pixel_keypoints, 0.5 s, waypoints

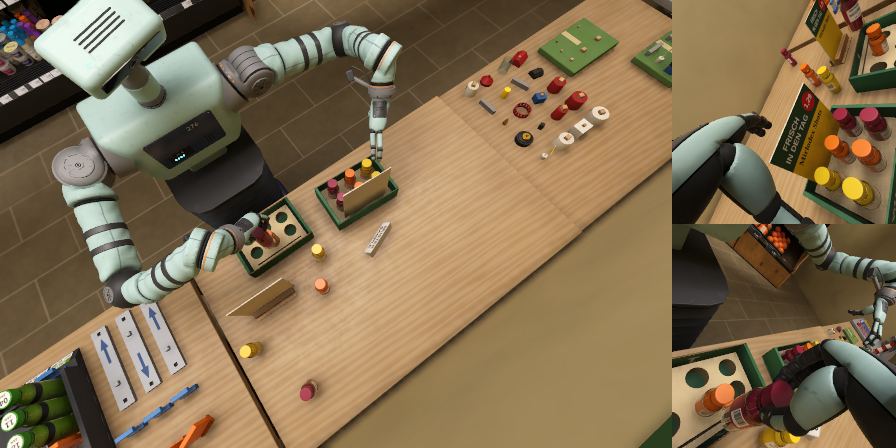R -203 21 781, 8 32 94, 51 -83 24, 23, tips 13 20 104, 17 56 105, 3 56 105. L 105 -236 828, 6 32 95, 0 -95 32, 81, tips 13 31 89, 18 -110 90, 3 -111 91. Base. Camera 956, -6 -32 -95

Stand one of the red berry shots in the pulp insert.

R374478578394508568395494566t501515496i500491497m500494498 L540326500t500500500i501500500m500500500 B500500500
